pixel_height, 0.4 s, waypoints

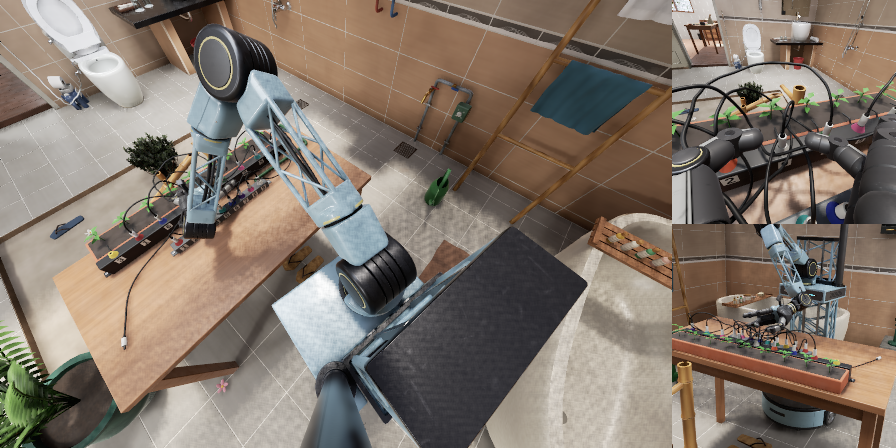R -549 698 565, -46 32 83, 88 0 48, 50, tips 0 -38 159, 30 122 159, 0 36 160, -30 129 152. Base. Camera 833, 0 87 49, 100 0 0

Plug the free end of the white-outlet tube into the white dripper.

R180183230498501499498t500501500i500503496m500500500r500497503
